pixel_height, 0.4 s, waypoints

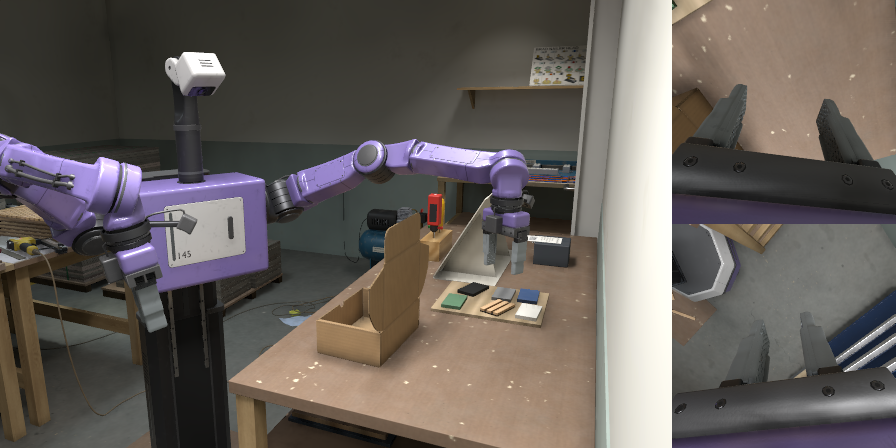R -289 333 796, 15 98 9, 52 0 -86, 34. L 370 379 1183, 0 100 0, 50 0 -87, 72. Base. Camera 574, 0 23 97, 100 1 0

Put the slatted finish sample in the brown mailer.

R152315242500500500500 L498271131500481500500 B500500500
